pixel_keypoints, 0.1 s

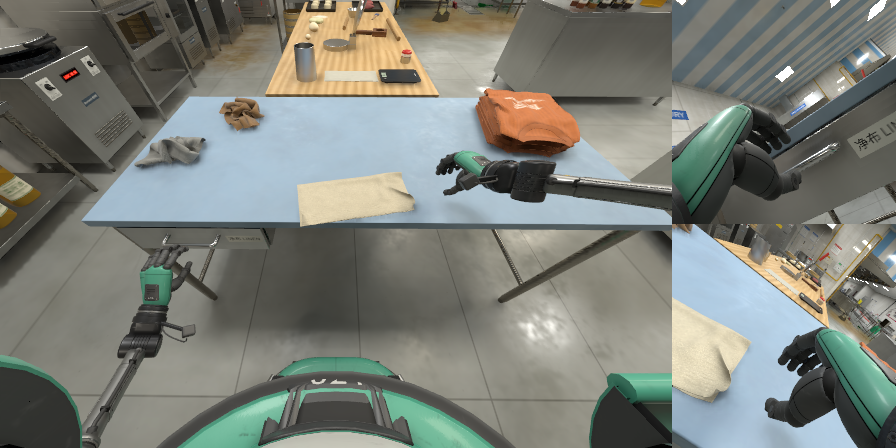R 296 -117 611, -13 30 95, -13 -95 28, 45, tips 15 17 124, 21 77 125, 4 77 126, -13 77 122, -28 79 109. L -428 96 637, 2 -48 88, -1 88 48, 36, tips 15 -21 124, 21 -73 125, 4 -73 125, -13 -73 122, -27 -75 109. Base. Head 0 48. Camera 1323, 0 -60 -80

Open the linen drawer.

R638396500610453498604417502t500500500i500500500m500499500r500499500l500500500 L319595508352559503346539510t500500500i500500500m500499500r500500500l500500500 B500500500
